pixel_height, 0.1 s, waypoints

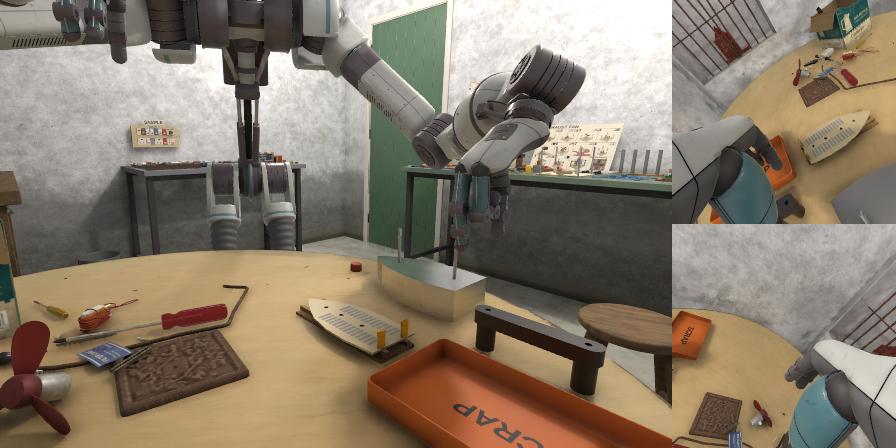R -310 -132 563, 0 100 0, 25 0 -97, 119, tips 21 -14 152, 30 130 154, 6 130 155. L 217 133 568, 1 100 0, 76 0 65, 54, tips 23 -8 153, 21 -109 155, 9 -55 93. Base. Camera 291, 0 21 98, 100 0 0

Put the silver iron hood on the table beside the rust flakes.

R103038424 L457226154501500501499t498500500i500501499m500500500 B500500500
